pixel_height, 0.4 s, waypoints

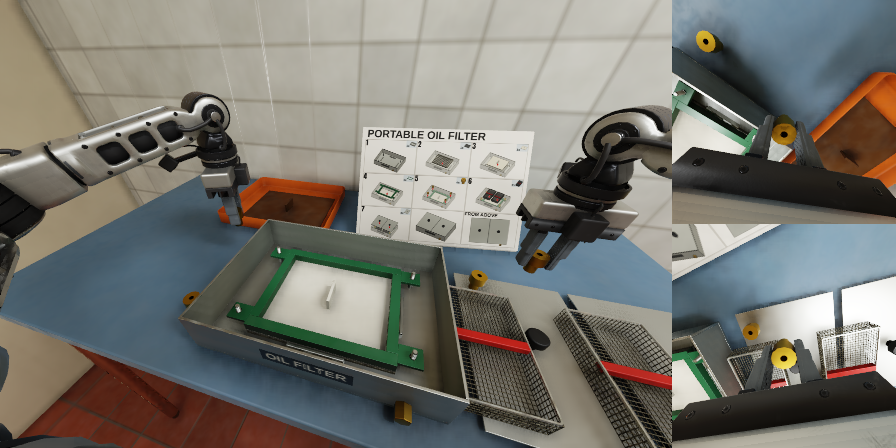R 350 278 282, 0 100 1, 97 0 -26, 29. L -225 277 424, -1 100 0, -18 0 98, 28. Base. Head 19 36. Camera 401, 0 58 81, 100 0 0

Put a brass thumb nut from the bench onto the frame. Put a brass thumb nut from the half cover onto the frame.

R509275124499465499471 L246216124500406500472 B500500500
